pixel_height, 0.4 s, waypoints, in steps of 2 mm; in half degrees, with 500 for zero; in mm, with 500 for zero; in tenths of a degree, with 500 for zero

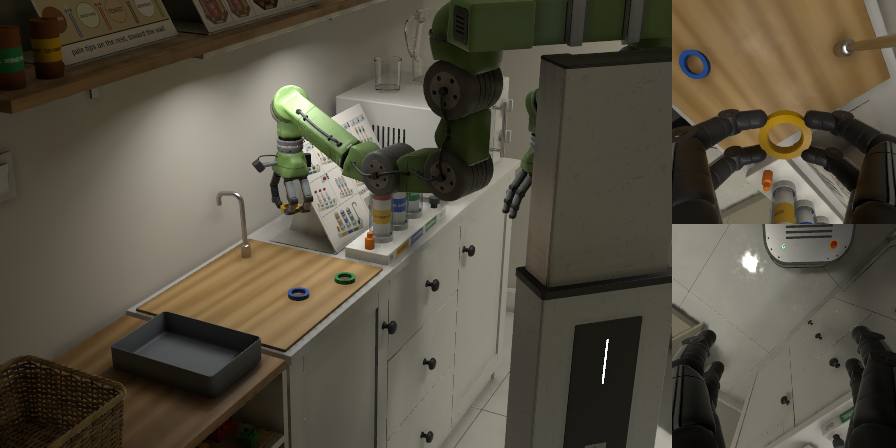R 473 812 2096, 0 100 0, -96 0 -27, 126, tips 18 -74 147, 18 74 147, -18 74 147, -18 -74 147. L -109 802 2054, -1 100 1, -42 -1 91, 30, tips 19 24 130, 18 -22 130, -18 -24 130, -18 24 131. Base. Camera 1749, 0 38 93, 100 1 0

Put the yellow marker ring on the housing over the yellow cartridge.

R537206468500500500500 L344178500499506499485t500493497i500512494m500513495r500486493 B500500500
